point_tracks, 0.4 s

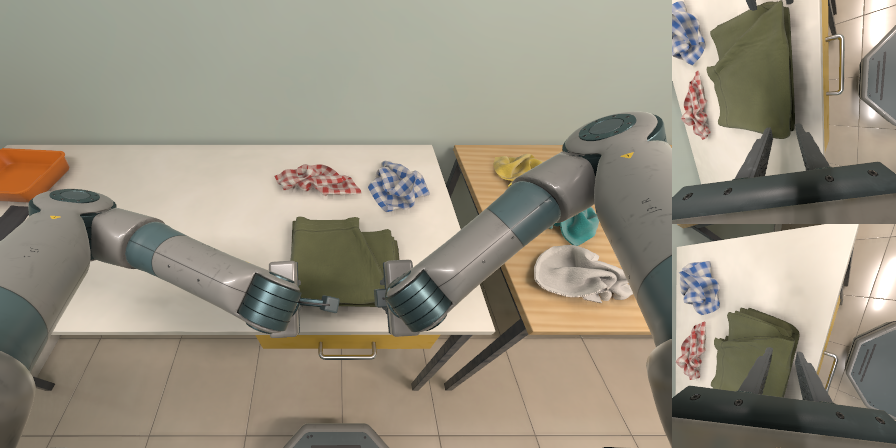R 116 160 685, 0 20 98, 6 98 -20, 43. L -92 161 683, 0 20 98, 6 98 -19, 43. Base. Head 0 50. Camera 1531, 0 -64 -77
0: (396.8, 295.4, 0.567)
1: (384.8, 279.6, 0.691)
2: (387.3, 307.8, 0.678)
10: (285.6, 296.5, 0.565)
11: (294.6, 308.5, 0.677)
12: (293.8, 280.0, 0.689)
base: (0.000, 0.000, 0.000)
head: (-0.001, 0.872)

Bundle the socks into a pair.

0: (420.7, 265.0, 0.542)
1: (401.2, 264.0, 0.665)
2: (410.7, 294.3, 0.640)
10: (271.0, 264.1, 0.543)
11: (284.1, 293.7, 0.641)
12: (279.1, 263.3, 0.667)
